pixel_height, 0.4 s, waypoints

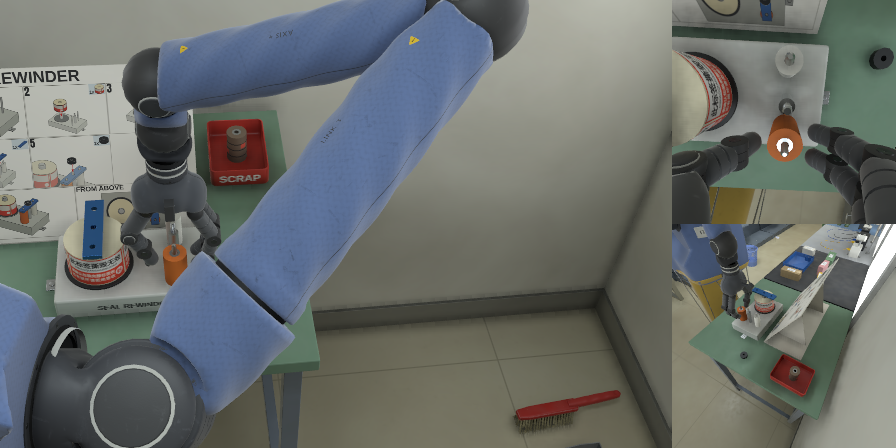R -185 1095 986, 0 100 -1, 99 0 15, 50, tips 0 -37 176, 15 35 178, -15 35 178. Camera 1203, 5 71 70, 100 -7 0

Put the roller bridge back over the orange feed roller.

R168228164500500500501t500499500i500500500m500500500
